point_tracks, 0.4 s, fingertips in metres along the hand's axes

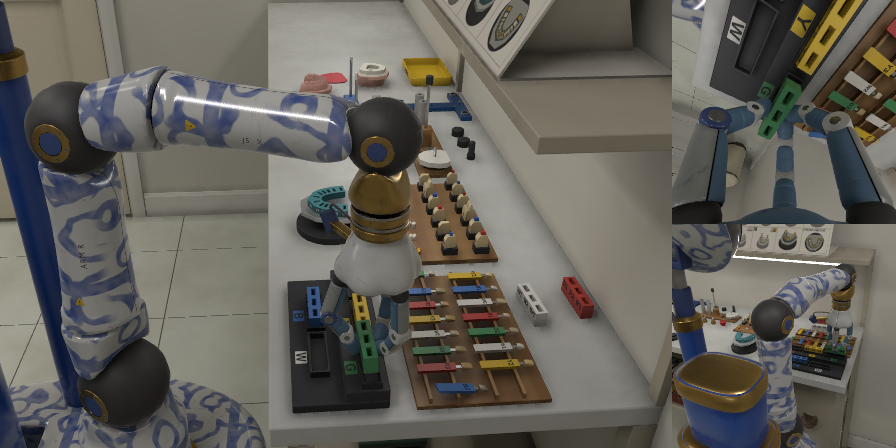R 44 132 805, 0 85 52, 100 -4 7, 10, tips 0 -22 147, 7 5 144, -6 5 145. Base. Camera 596, 0 -86 -52
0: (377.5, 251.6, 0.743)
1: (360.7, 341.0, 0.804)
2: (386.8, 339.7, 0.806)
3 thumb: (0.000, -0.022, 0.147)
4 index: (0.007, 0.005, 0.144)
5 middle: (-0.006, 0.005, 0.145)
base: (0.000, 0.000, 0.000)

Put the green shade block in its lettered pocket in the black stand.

0: (386.0, 260.1, 0.749)
1: (367.5, 348.0, 0.810)
2: (385.0, 348.0, 0.811)
3 thumb: (0.000, -0.010, 0.142)
4 index: (0.005, -0.001, 0.142)
5 middle: (-0.001, -0.004, 0.141)
